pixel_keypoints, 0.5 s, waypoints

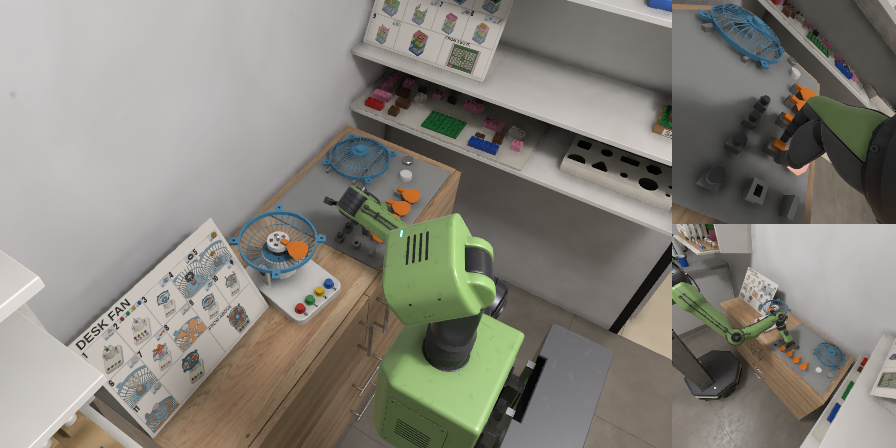R 100 11 1607, 5 70 72, 56 -61 56, 6, tips 15 32 125, 15 64 126, 7 43 74, -10 40 66. Base. Camera 2041, 1 -67 -74

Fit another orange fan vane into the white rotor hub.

R533457495532504497534499494t500511498i501490498m500500497r500500497 B500500500
